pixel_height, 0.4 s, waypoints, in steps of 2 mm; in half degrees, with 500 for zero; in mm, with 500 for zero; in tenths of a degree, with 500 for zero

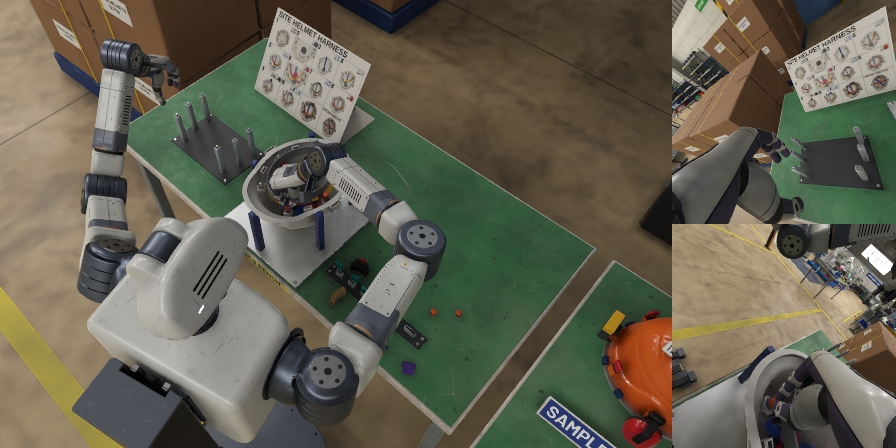R -129 1153 852, -1 100 1, -96 -2 29, 0, tips 14 38 124, 17 51 125, 6 44 70, -10 40 61, -21 40 56. L -448 1017 1121, 0 100 1, -23 1 -97, 55, tips 15 -12 125, 24 -82 126, 6 -82 125, -10 -40 66, -22 -39 59. Base. Camera 2113, 0 83 56, 100 0 0

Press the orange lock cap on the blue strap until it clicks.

R287202481499500499500t502508498i501493497m500500499r500501499l500501499 L167090547500500500501t500500500i500500500m500500500r500499499l500499499 B500501500
